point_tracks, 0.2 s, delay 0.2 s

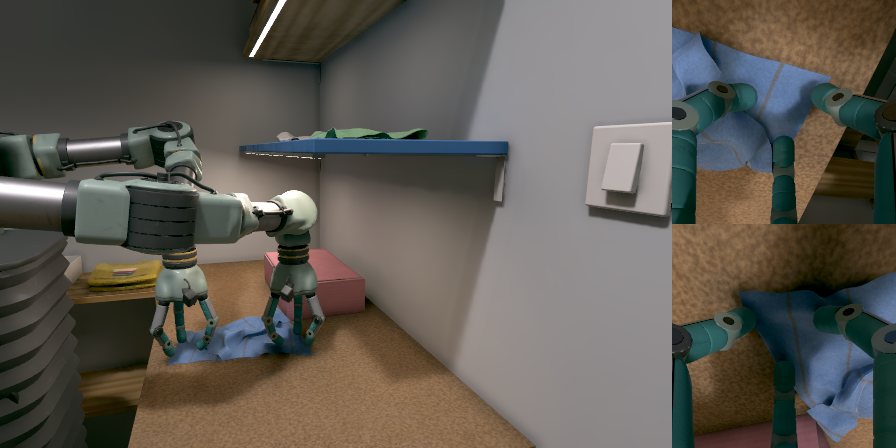R -80 217 825, 1 98 17, -85 -9 52, 48, tips 0 -32 147, 28 16 147, -27 16 147. L -285 222 790, -1 99 17, -52 14 -84, 45, tips 0 31 147, 26 -15 147, -26 -15 147. Base. Camera 385, 1 -99 -17
0: (293.0, 274.6, 0.804)
1: (308.6, 337.3, 0.807)
2: (281.1, 329.6, 0.843)
3: (0.000, -0.032, 0.147)
4: (0.028, 0.016, 0.147)
5: (-0.027, 0.016, 0.147)
10: (180.1, 279.5, 0.769)
11: (168.7, 347.6, 0.762)
12: (197.2, 334.5, 0.817)
13: (0.000, 0.031, 0.147)
14: (0.026, -0.015, 0.147)
15: (-0.026, -0.015, 0.147)
base: (0.000, 0.000, 0.000)

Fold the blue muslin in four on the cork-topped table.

0: (292.6, 281.3, 0.807)
1: (307.5, 344.0, 0.809)
2: (280.1, 335.9, 0.845)
10: (180.2, 284.6, 0.771)
11: (169.2, 352.7, 0.764)
12: (197.6, 339.2, 0.819)
